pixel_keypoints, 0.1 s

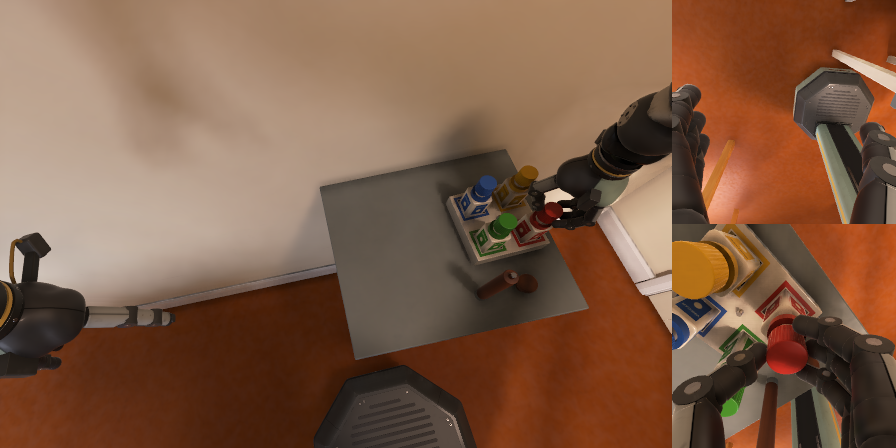R 411 -28 607, 5 41 91, 90 38 -22, 29, tips 0 -22 144, 23 16 145, 0 25 147, -23 16 145. L -306 144 427, 6 41 91, 97 -22 4, 126, tips 0 76 145, 23 -74 147, 0 -74 147, -23 -74 147. Base. Camera 707, -6 -41 -91

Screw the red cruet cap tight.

R757425499705469499722484500t500508497i500499500m500490497r500499500 B500500500
